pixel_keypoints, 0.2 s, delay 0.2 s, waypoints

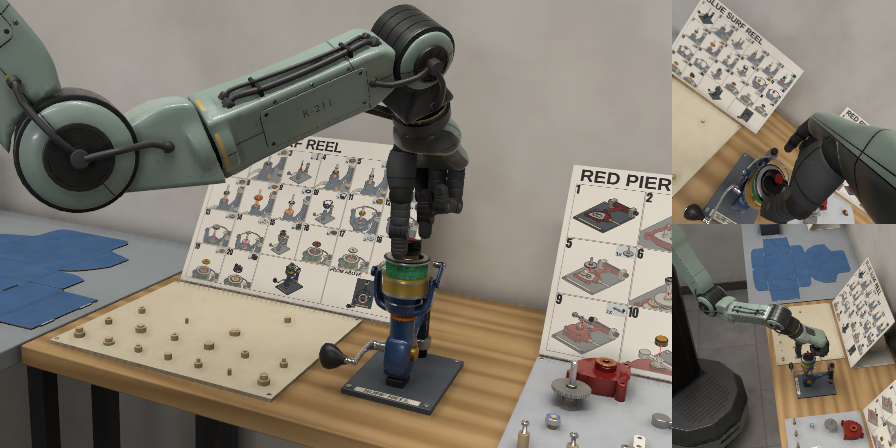R 98 13 926, -5 97 25, 41 -21 89, 55, tips 20 6 149, 20 106 150, 8 52 90, -13 49 80. Base. Camera 440, 5 -97 -25

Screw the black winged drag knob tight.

R585367503567518502587498506t500500500i500501501m500500500r500499499 B500500500
